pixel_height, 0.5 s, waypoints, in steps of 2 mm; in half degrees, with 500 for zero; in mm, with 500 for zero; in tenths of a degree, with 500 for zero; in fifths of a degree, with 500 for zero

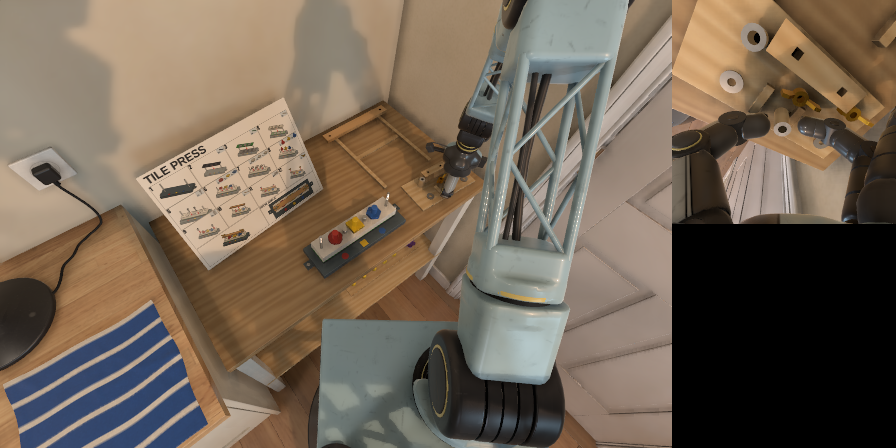R 354 821 648, 2 100 5, 40 -6 91, 28, tips 0 -27 157, 30 123 159, 0 25 160, -30 125 157. Base. Head 1 59. Camera 1646, 0 85 52, 100 0 0

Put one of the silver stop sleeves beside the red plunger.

R447183413500500500488t500504500i500502498m500493500r500500500 B500500500 E500501
